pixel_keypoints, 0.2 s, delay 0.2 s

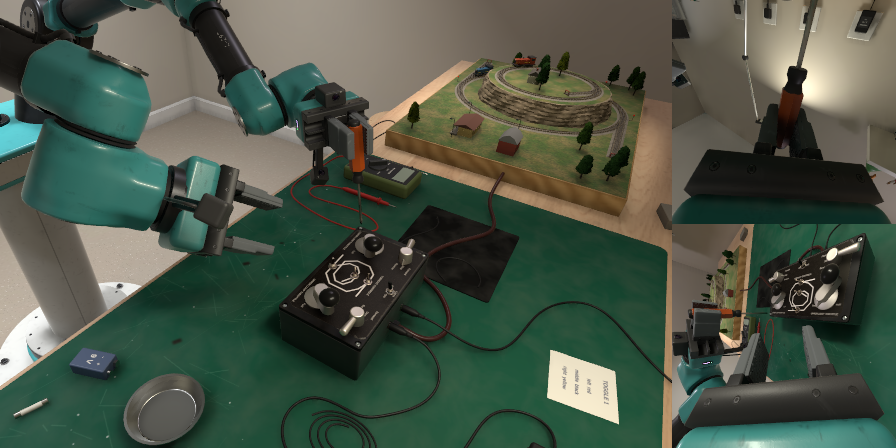R -86 2 522, 79 25 56, -16 97 -20, 44. L 27 -109 591, 44 53 -73, 90 -30 33, 17. Camera 465, 4 -80 -60

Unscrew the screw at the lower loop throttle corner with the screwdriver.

R322458500431461500420541500 L504323510525375489510378508
